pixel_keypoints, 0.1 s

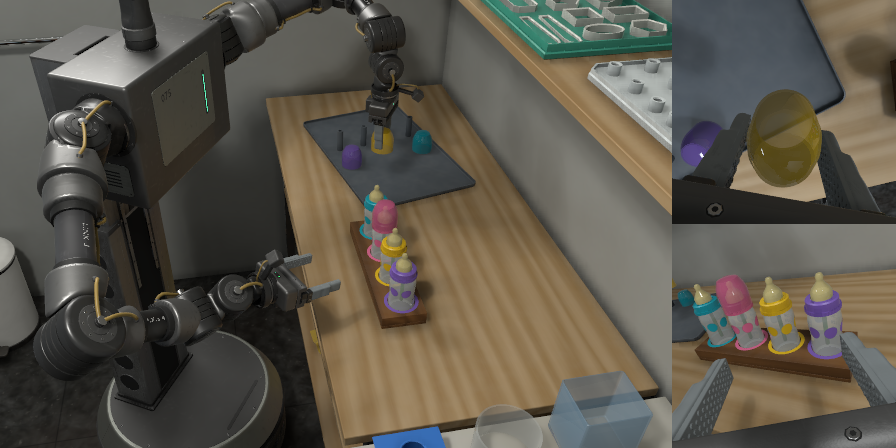R -33 97 1340, 79 -19 59, 59 50 -63, 88. L 123 -225 1752, 0 79 61, -35 57 -74, 54. Base. Camera 1855, 1 -80 -61

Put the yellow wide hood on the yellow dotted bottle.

R433592500 L549317468543390470550372468 B500500500
